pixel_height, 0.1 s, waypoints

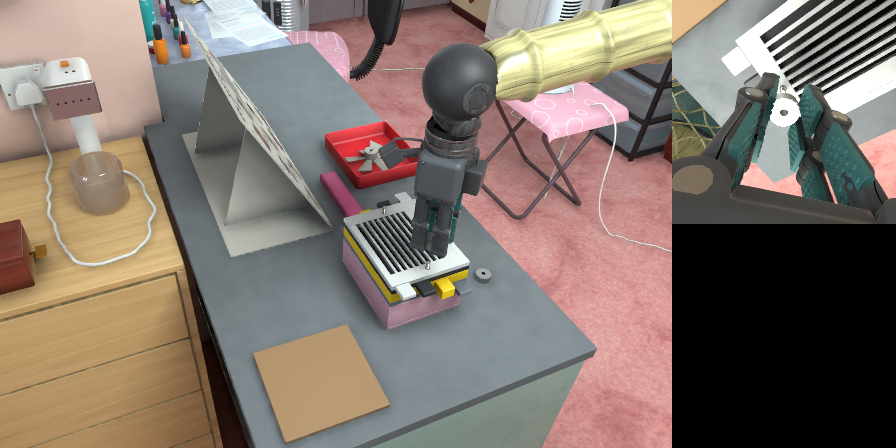R 146 540 607, -1 100 -1, 43 1 90, 21. Base. Camera 705, 1 65 76, 100 -2 0

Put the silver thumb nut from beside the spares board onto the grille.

R433233165500497500479 B500500500
